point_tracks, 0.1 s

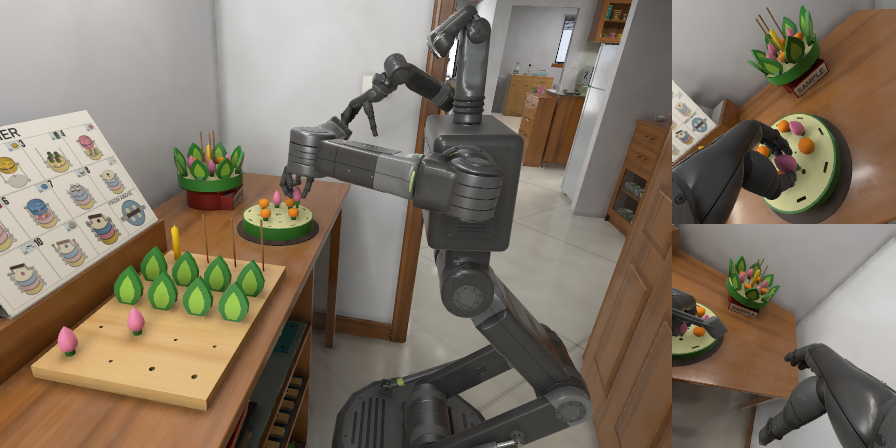R 73 -304 1360, -6 91 40, -87 -24 43, 96, tips 15 -12 123, 21 106 124, 4 106 125, -13 107 122, -28 104 102. L -115 -90 1256, -7 91 40, 99 11 -10, 20, tips 15 -30 124, 24 -64 125, 6 -65 125, -10 -42 56, -22 -42 51. Base. Camera 536, 5 -91 -40
0: (360.7, 90.8, 1.312)
1: (373.9, 132.0, 1.335)
2: (341.9, 126.7, 1.385)
3: (0.015, -0.012, 0.123)
4: (0.021, 0.106, 0.124)
5: (0.004, 0.106, 0.125)
6: (-0.013, 0.107, 0.122)
7: (-0.028, 0.104, 0.102)
10: (297.9, 153.6, 1.207)
11: (303.2, 193.5, 1.254)
12: (290.2, 192.1, 1.257)
13: (0.015, -0.030, 0.124)
14: (0.024, -0.064, 0.125)
15: (0.006, -0.065, 0.125)
16: (-0.010, -0.042, 0.056)
17: (-0.022, -0.042, 0.051)
base: (0.000, 0.000, 0.000)

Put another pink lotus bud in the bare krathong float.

10: (298.3, 155.0, 1.208)
11: (301.1, 194.6, 1.255)
12: (293.0, 193.7, 1.258)
13: (0.015, -0.043, 0.120)
14: (0.023, -0.058, 0.123)
15: (0.006, -0.057, 0.122)
17: (-0.021, -0.041, 0.052)
